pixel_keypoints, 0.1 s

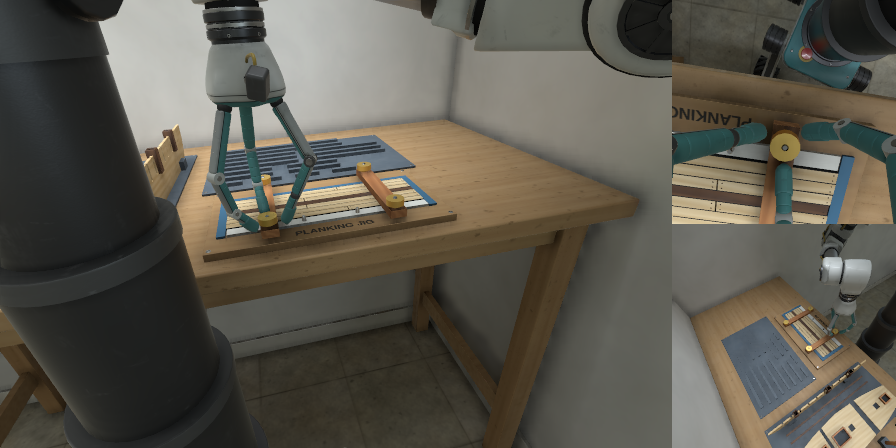R -90 -12 453, 5 87 48, -99 -2 15, 35, tips 0 -24 199, 20 12 200, -21 12 199. Base. Camera 1070, -6 -87 -49

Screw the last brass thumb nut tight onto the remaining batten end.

R415349497453481516408490483t500500500i500500500m500500500 B500500500
